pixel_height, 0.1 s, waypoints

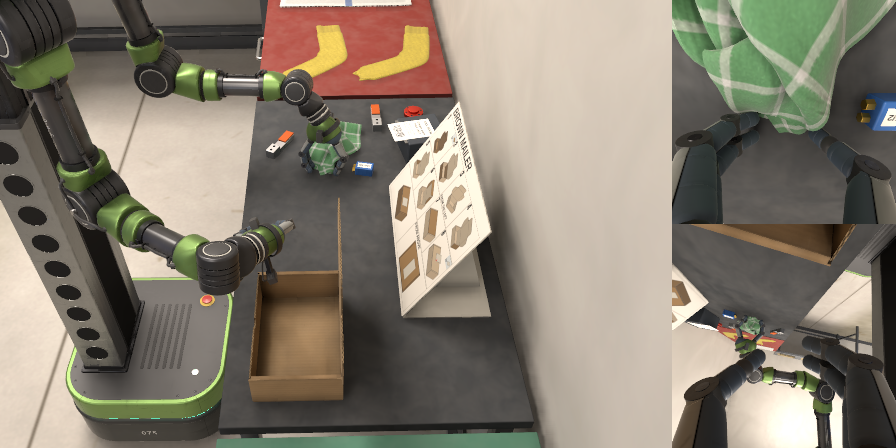R -154 974 950, -3 57 82, -94 26 -22, 40, tips 0 -29 146, 12 28 146, -12 28 146. L -44 1133 1333, -4 99 -11, 96 0 -29, 54, tips 0 36 146, 12 -35 146, -12 -35 147. Base. Camera 1151, -1 71 70, 100 1 0

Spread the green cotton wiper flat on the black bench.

R266229177t500500500i500500500m500500500 L322168014500500499487t500492500i500504500m500508500 B500500500
